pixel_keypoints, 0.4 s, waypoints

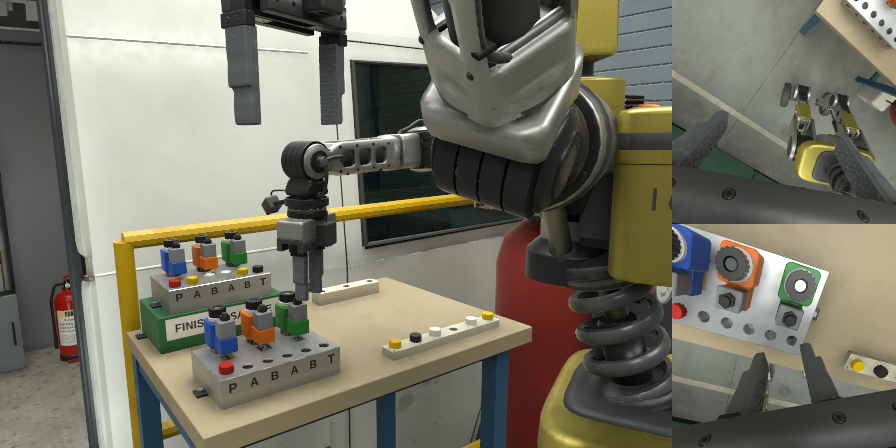R -44 106 858, 1 98 18, 46 -16 87, 34. L -37 -100 467, 3 98 17, 54 -16 82, 110. Base. Camera 391, -2 -99 -17

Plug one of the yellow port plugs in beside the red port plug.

R554541574552648571555633572 L452128500497332500407328500 B500500500
